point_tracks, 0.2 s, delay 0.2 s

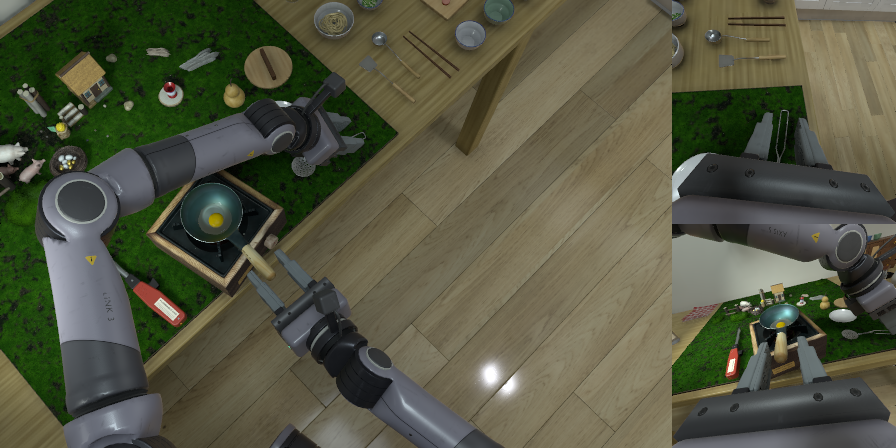R -93 66 965, -63 -61 47, 76 -62 21, 38. L 19 -146 1122, 54 -6 84, 49 83 -26, 33. Camera 1058, 0 -31 -95
0: (322.0, 328.2, 0.908)
1: (253.0, 282.8, 0.958)
2: (285.0, 256.9, 0.971)
10: (303.9, 129.6, 1.021)
11: (354.3, 146.8, 1.115)
12: (338.4, 120.9, 1.129)

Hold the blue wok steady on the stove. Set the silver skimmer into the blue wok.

0: (321.4, 328.8, 0.907)
1: (253.6, 282.4, 0.959)
2: (282.9, 258.7, 0.970)
10: (307.0, 132.1, 1.032)
11: (356.4, 148.8, 1.126)
12: (340.5, 123.2, 1.139)
